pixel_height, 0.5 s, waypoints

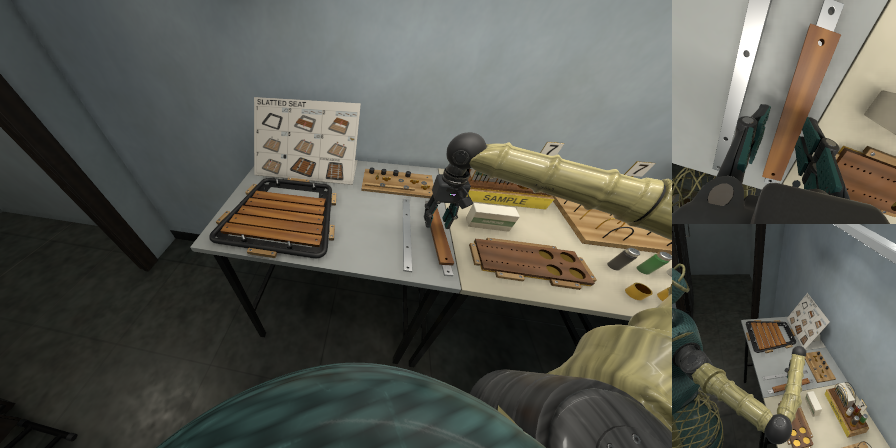R 316 528 551, 0 100 0, 100 1 -9, 46. Base. Head -18 45. Camera 592, 0 71 71, 100 0 0

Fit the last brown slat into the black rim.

R441221057500500499500 B500500499 E501500
